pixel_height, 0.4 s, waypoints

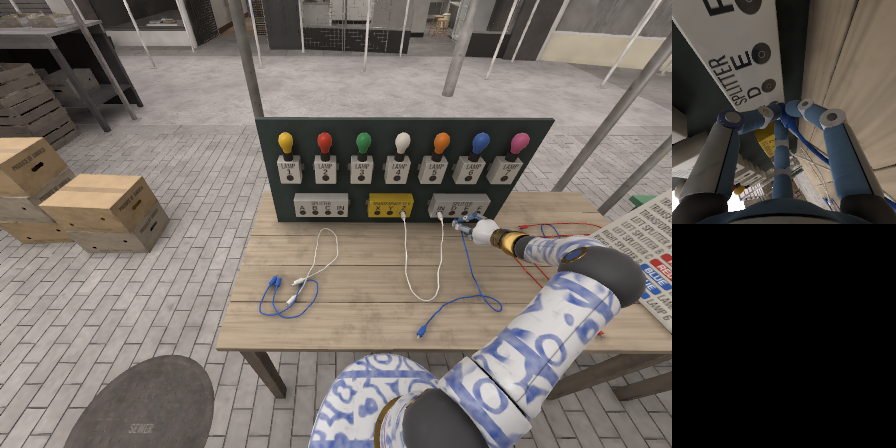R 445 664 649, -35 44 83, -53 64 -56, 11, tips 0 -12 145, 13 3 146, -14 4 146. Base. Head 0 46. Camera 774, 0 72 70, 100 0 0

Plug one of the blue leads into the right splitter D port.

R458221109500501500489t500503499i488495494m511495494 B500500500
